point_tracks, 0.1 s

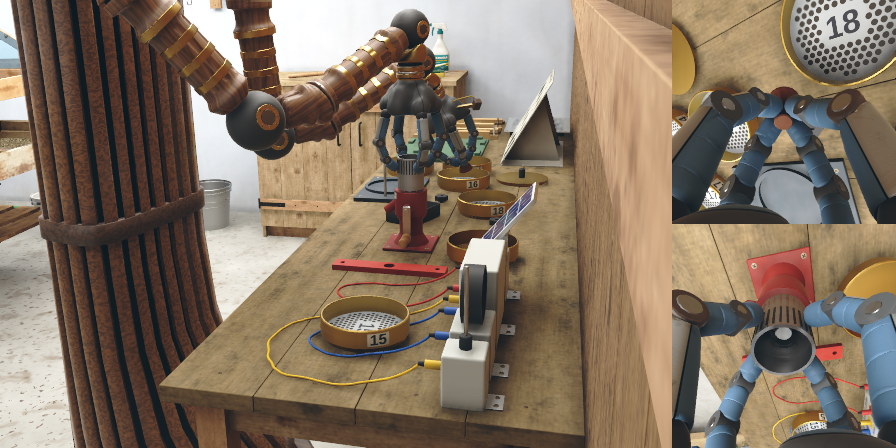R 165 -137 1666, 4 95 30, 31 27 -91, 58, tips 0 -39 178, 39 0 177, -1 39 178, -39 -1 178. L 327 -173 1988, 44 80 42, 14 40 -91, 11, tips 0 15 178, 15 0 178, 0 -15 179, -15 0 178. Camera 555, -4 -96 -29
0: (409.6, 105.9, 1.631)
1: (403.1, 157.2, 1.702)
2: (417.4, 164.2, 1.631)
3: (0.000, -0.039, 0.178)
4: (0.039, 0.000, 0.177)
5: (-0.001, 0.039, 0.178)
6: (-0.039, -0.001, 0.178)
10: (442.8, 117.4, 1.938)
11: (461.8, 158.6, 1.974)
12: (458.4, 154.8, 2.002)
13: (0.000, 0.015, 0.178)
14: (0.015, 0.000, 0.178)
15: (0.000, -0.015, 0.179)
16: (-0.015, 0.000, 0.178)

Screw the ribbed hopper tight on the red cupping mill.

0: (409.8, 105.8, 1.631)
1: (396.9, 157.5, 1.701)
2: (424.2, 163.9, 1.632)
3: (0.000, -0.044, 0.179)
4: (0.044, 0.000, 0.178)
5: (0.000, 0.045, 0.178)
6: (-0.046, 0.000, 0.179)
10: (442.6, 117.2, 1.938)
11: (461.1, 157.7, 1.979)
12: (458.8, 155.2, 1.997)
13: (0.002, -0.006, 0.165)
14: (-0.015, 0.003, 0.158)
15: (0.002, 0.014, 0.160)
16: (0.012, -0.001, 0.160)
